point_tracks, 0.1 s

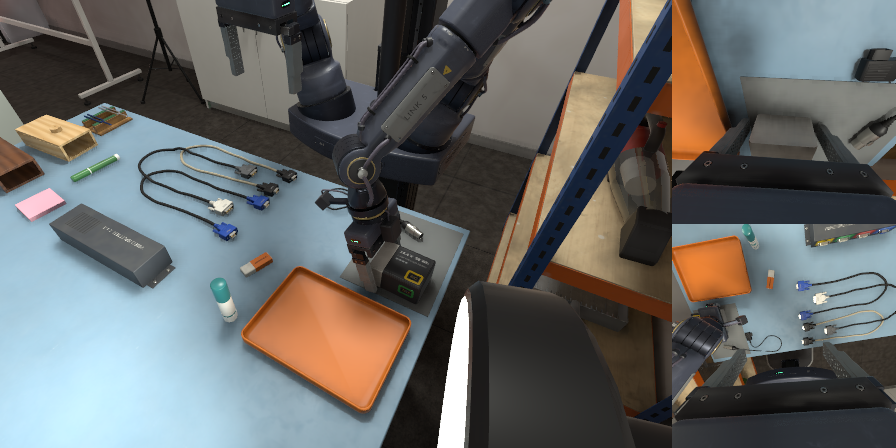R -112 -235 576, 0 71 71, -83 -39 39, 110. L 90 79 688, 26 79 55, 53 -60 60, 96. Camera 561, 0 -71 -71
0: (251.4, -14.7, 0.491)
1: (296.4, 84.1, 0.550)
2: (234.2, 64.9, 0.602)
10: (369.6, 213.7, 0.622)
11: (396.0, 245.3, 0.723)
12: (368.2, 286.4, 0.653)

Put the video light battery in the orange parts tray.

0: (251.3, -14.1, 0.491)
1: (286.0, 81.3, 0.558)
2: (243.0, 68.1, 0.594)
10: (369.5, 213.4, 0.621)
11: (391.6, 251.7, 0.711)
12: (373.3, 278.6, 0.665)
